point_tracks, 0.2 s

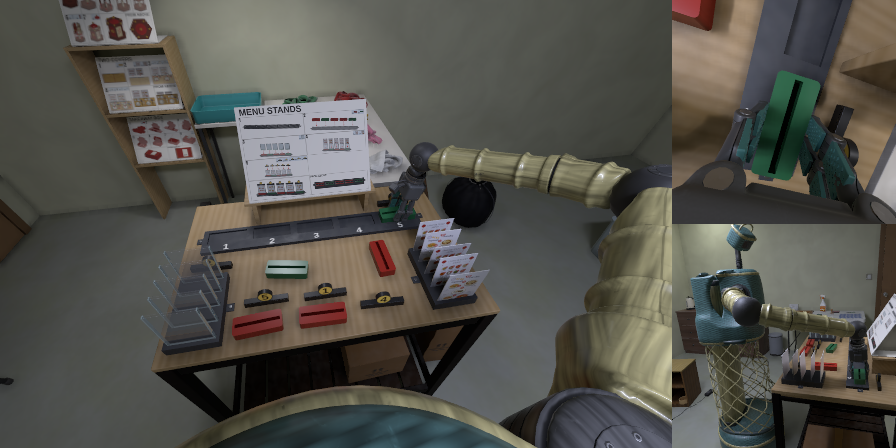R 225 -48 1008, -17 66 73, -16 -75 64, 49. Base. Head -19 44. Camera 681, 0 -72 -69
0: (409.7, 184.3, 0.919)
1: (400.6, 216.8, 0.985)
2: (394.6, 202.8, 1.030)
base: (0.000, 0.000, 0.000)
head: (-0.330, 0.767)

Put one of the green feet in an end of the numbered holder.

0: (409.4, 183.8, 0.929)
1: (399.8, 215.6, 0.994)
2: (395.0, 204.9, 1.031)
